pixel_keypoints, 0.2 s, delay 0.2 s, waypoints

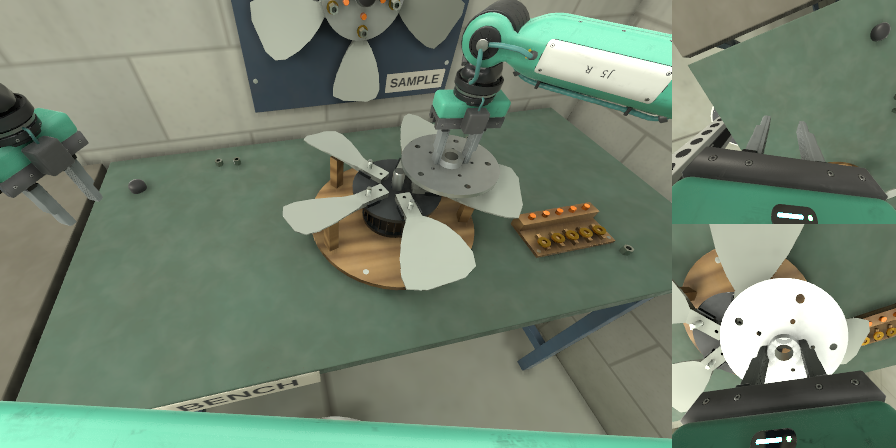R 220 -129 586, 0 64 77, 100 -3 3, 45. L -376 -28 448, 0 64 77, 30 -73 61, 40. Base. Head 3 50. Camera 531, 0 -64 -77

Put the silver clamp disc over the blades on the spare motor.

R612307495580398496608397496 L177363499259449499226492499 B500501500 E499500
